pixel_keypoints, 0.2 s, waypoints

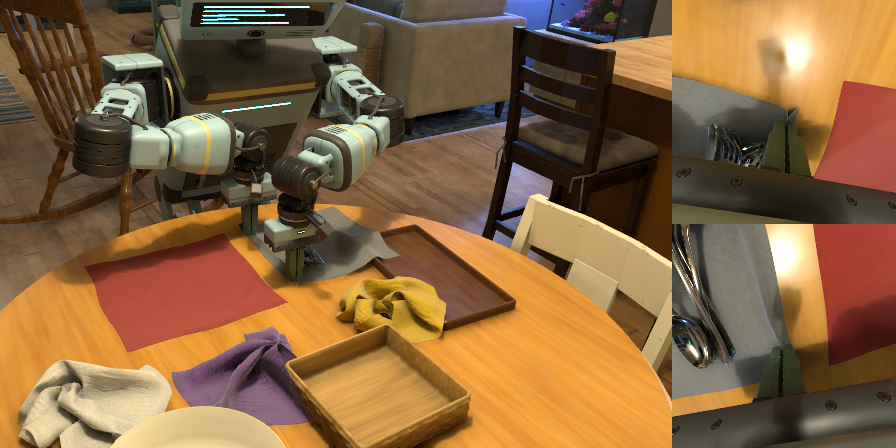R -191 12 1468, -4 89 46, -86 20 -46, 2. L -83 99 1314, -5 89 46, -87 19 -46, 2. Base. Camera 717, 5 -88 -47

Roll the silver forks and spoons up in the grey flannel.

R415429500420501501408505498 L462488499453571497465567500 B500500500
